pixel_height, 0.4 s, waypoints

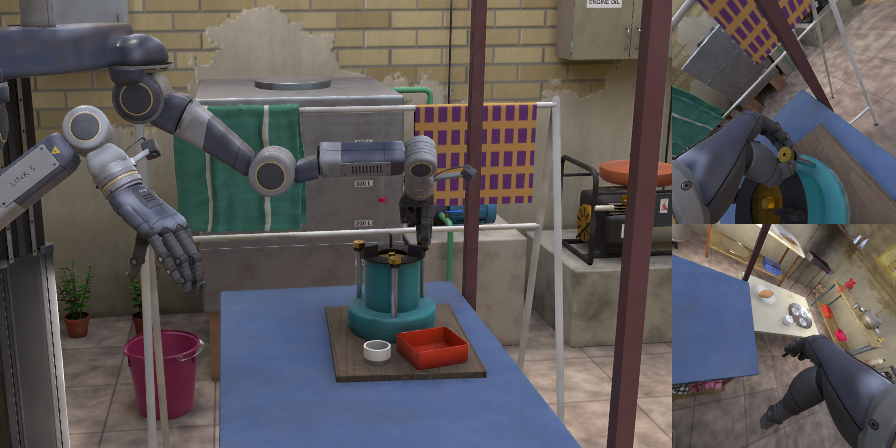R -252 403 1227, 0 100 0, 88 0 -47, 96, tips 15 -12 123, 21 106 124, 4 106 125, -13 107 122, -28 104 102. L 191 532 1864, 1 100 0, -6 0 -100, 17, tips 16 -29 124, 24 -60 125, 6 -63 125, -10 -41 57, -22 -41 52. Base. Camera 735, 0 26 97, 100 1 0

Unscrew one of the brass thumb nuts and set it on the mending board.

R164276331500500500500 L422239203500499501509t500505500i500495500m500495500r500500501l501500501 B500500500
